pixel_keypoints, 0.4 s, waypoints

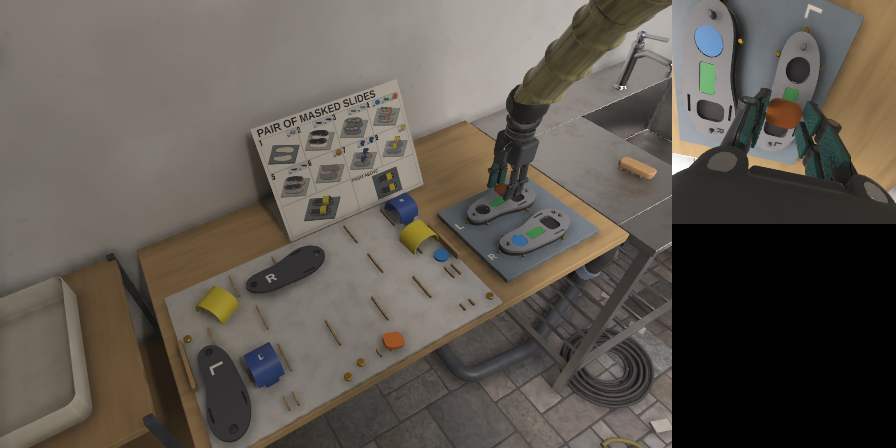R 424 -97 1117, 5 71 71, -48 -60 64, 43. Base. Camera 853, -7 -70 -71

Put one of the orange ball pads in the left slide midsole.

R693380527689446528673429523 B500500500
